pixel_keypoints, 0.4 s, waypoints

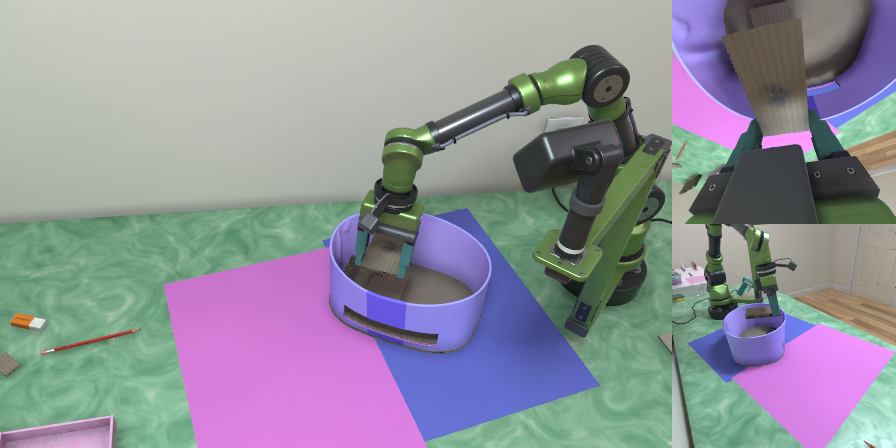R 79 65 1117, -11 81 57, 94 27 -20, 65. Camera 971, 2 -74 -67

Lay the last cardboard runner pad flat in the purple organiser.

R593533561559601557601621558
